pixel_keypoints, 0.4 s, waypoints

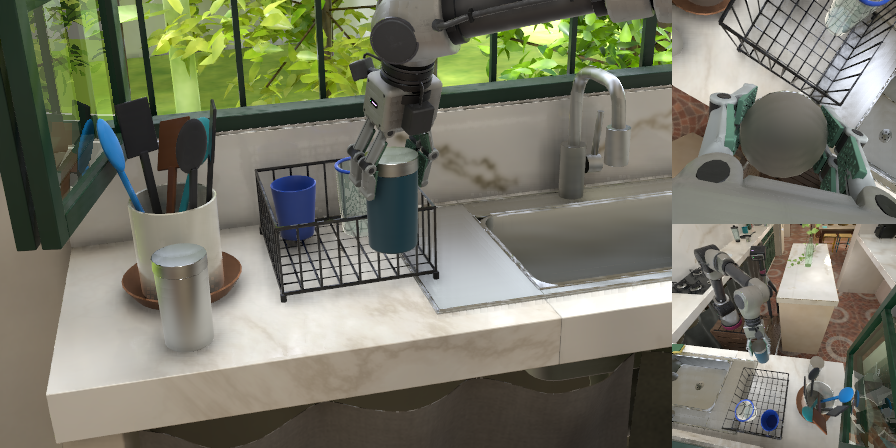R 71 -66 1164, -10 77 63, 88 -23 41, 68. Camera 609, -5 -92 -40

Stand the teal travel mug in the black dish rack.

R547231546512355546559340540
